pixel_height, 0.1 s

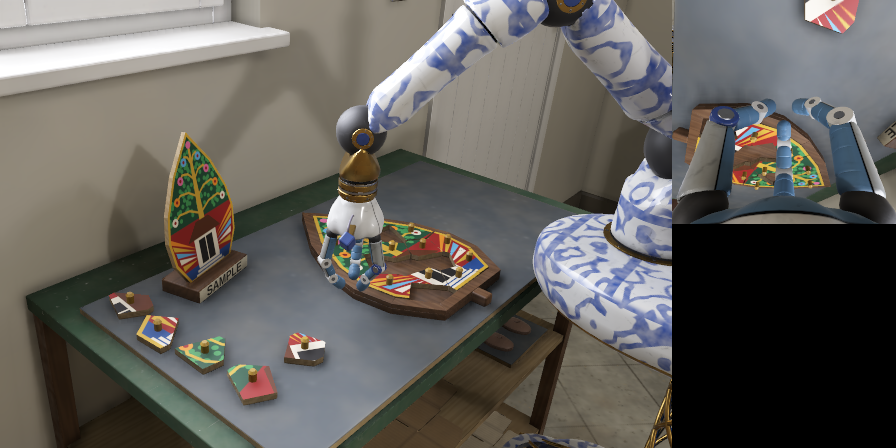R 59 563 918, 1 100 0, -77 1 64, 23, tips 0 -19 147, 17 10 147, -17 10 147. Base. Camera 653, 3 45 89, 100 -6 0

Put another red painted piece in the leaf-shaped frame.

R328294088500497501501t500500500i500500500m500500500 B500500500
